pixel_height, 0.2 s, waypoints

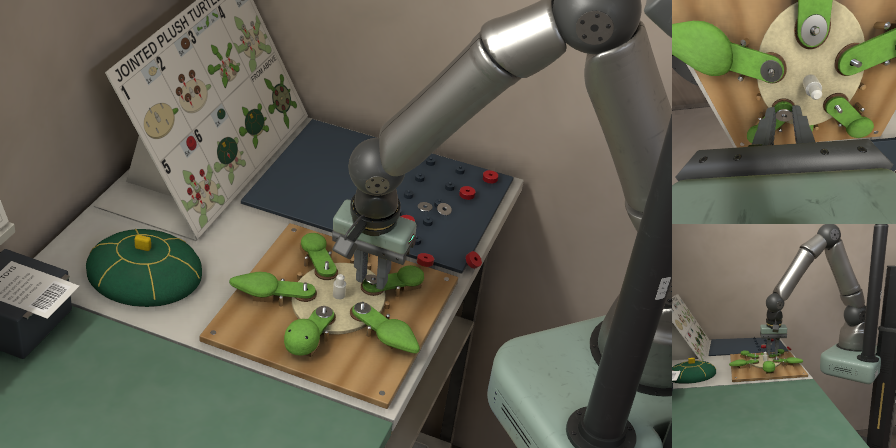R 122 1067 1272, 5 99 15, -91 -1 41, 22. Base. Camera 1104, 4 61 79, 100 -6 0

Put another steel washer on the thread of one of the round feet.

R371272042498500502478 B500500500
